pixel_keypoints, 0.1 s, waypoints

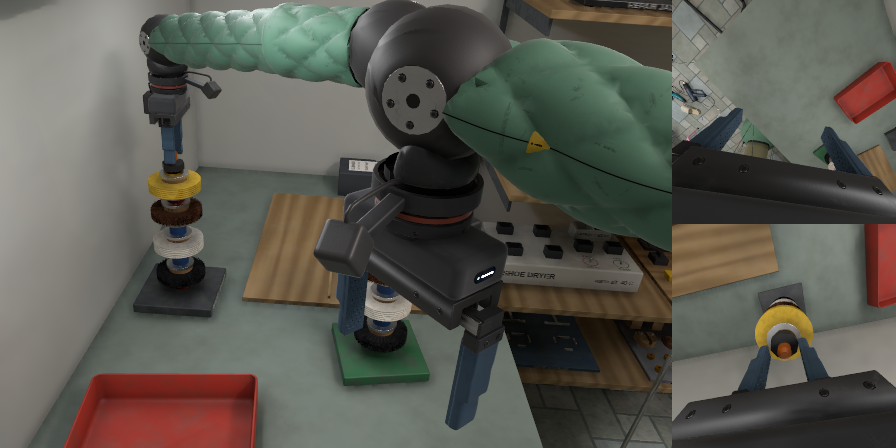R -309 -137 1150, -6 88 48, -3 48 -88, 40. L 49 101 452, -6 88 48, -61 -41 68, 110. Base. Camera 777, 6 -88 -48

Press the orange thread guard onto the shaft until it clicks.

R333297499344375513330405483 L582489500 B500500500
